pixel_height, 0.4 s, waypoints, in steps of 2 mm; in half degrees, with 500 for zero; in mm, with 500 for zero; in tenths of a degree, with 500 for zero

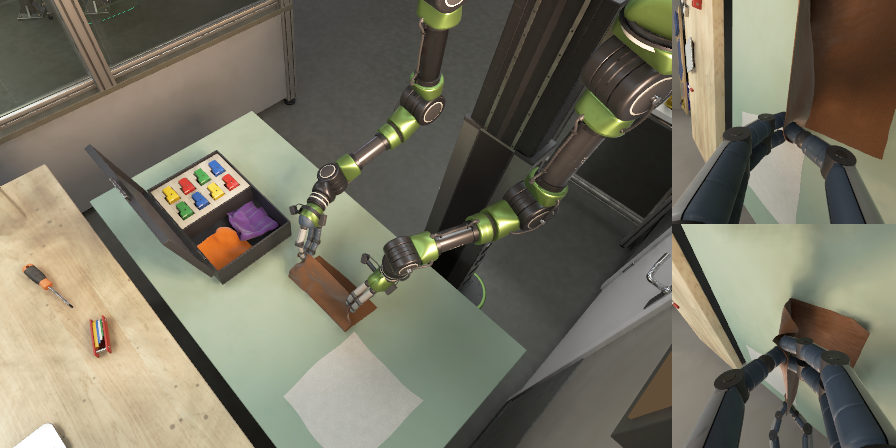R -58 1138 649, -18 73 -66, 54 63 56, 0, tips 0 -5 146, 12 4 147, -12 4 147. L 82 1138 491, -64 69 -33, 52 71 47, 0, tips 0 8 146, 12 -2 148, -12 -4 148. Base. Camera 2084, 2 83 55, 100 -3 0

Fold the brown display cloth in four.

R311252460498501501500t500508496i500493497m500493497 L359301460t500491496i500507497m500508497 B500500500
